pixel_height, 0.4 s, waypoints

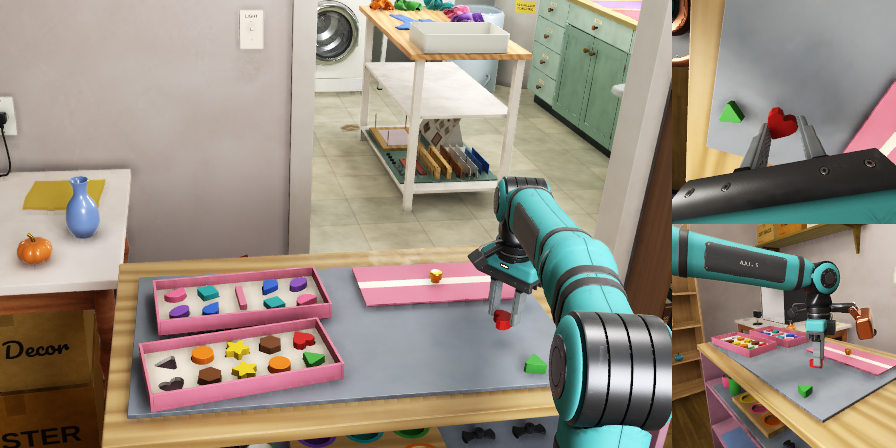R 341 776 1252, 0 100 0, -69 0 73, 36. Base. Camera 852, 2 44 90, 100 -4 0

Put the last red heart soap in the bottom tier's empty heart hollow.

R425314095499527500492 B500500500
